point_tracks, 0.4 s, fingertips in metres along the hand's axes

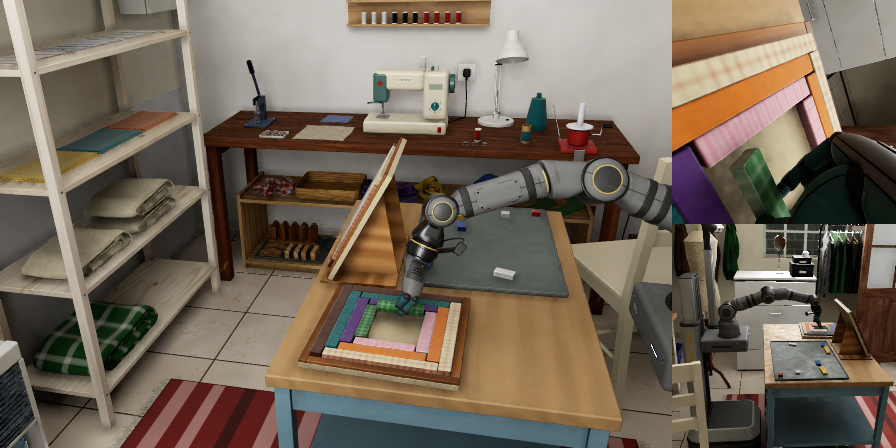R 134 170 1237, -30 66 69, -25 64 -72, 10, tips 13 23 104, 13 54 105, 6 38 53. Base. Camera 702, -3 -91 -40
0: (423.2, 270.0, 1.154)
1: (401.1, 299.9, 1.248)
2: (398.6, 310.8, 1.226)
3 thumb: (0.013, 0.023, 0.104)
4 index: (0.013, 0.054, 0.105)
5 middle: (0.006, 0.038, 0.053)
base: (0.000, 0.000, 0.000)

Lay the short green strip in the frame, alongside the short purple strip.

0: (422.7, 276.7, 1.161)
1: (400.4, 307.8, 1.250)
2: (398.7, 315.0, 1.236)
3 thumb: (0.013, 0.026, 0.103)
4 index: (0.013, 0.051, 0.104)
5 middle: (0.006, 0.037, 0.053)
